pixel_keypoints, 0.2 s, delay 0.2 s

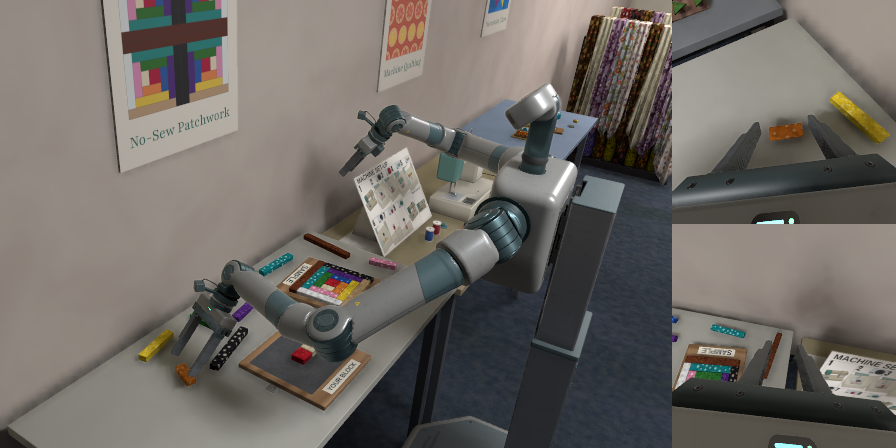R 39 -188 2103, -55 57 61, 49 -37 79, 45. L -387 351 1560, -54 84 2, -61 -40 69, 88. Base. Camera 1106, 7 -89 -46

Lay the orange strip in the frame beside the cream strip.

R530384500 L374651504341693504360727505 B500500500
